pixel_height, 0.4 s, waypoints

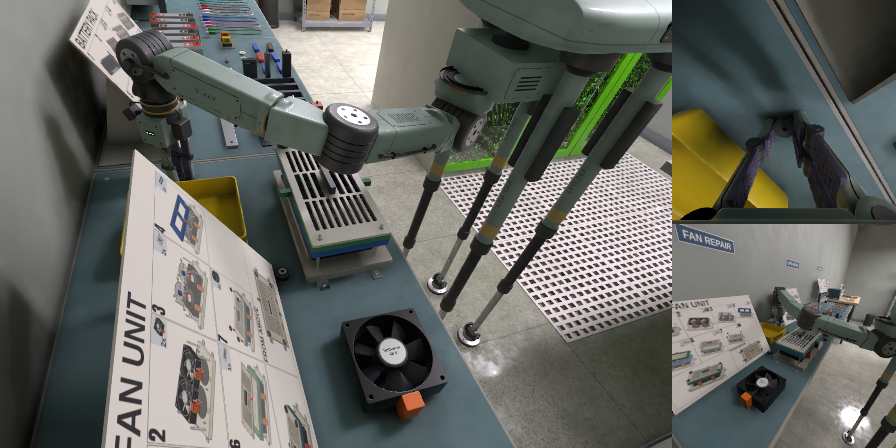R -296 493 625, 0 100 0, 30 0 95, 23. Base. Camera 513, 7 70 71, 100 -9 0

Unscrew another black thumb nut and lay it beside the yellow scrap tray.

R178173019500500500518
